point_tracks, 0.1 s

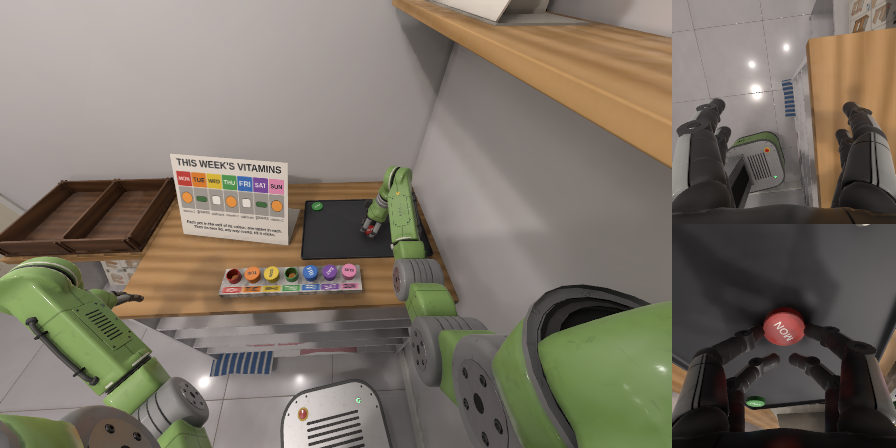R 120 13 873, -27 58 77, -23 74 -63, 42, tips 18 -28 146, 18 30 146, -18 13 142, -18 -13 142. L -560 254 558, -28 60 75, 10 -76 65, 126, tips 18 74 147, 18 -74 147, -18 -74 147, -18 74 147. Base. Camera 697, 0 -65 -76
0: (378.8, 206.7, 0.781)
1: (366.9, 220.4, 0.893)
2: (364.6, 232.3, 0.853)
3: (0.018, -0.028, 0.146)
4: (0.018, 0.030, 0.146)
5: (-0.018, 0.013, 0.142)
6: (-0.018, -0.013, 0.142)
10: (83.2, 309.7, 0.469)
11: (130.5, 296.5, 0.605)
12: (86.2, 358.5, 0.511)
13: (0.018, 0.074, 0.147)
14: (0.018, -0.074, 0.147)
15: (-0.018, -0.074, 0.147)
16: (-0.018, 0.074, 0.147)
base: (0.000, 0.000, 0.000)

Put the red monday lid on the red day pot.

0: (379.3, 203.7, 0.770)
1: (366.9, 219.3, 0.877)
2: (365.2, 228.4, 0.847)
3: (0.018, -0.020, 0.145)
4: (0.018, 0.017, 0.144)
5: (-0.018, 0.016, 0.144)
6: (-0.018, -0.017, 0.144)
10: (83.2, 309.6, 0.468)
11: (130.5, 296.5, 0.605)
12: (86.2, 358.5, 0.511)
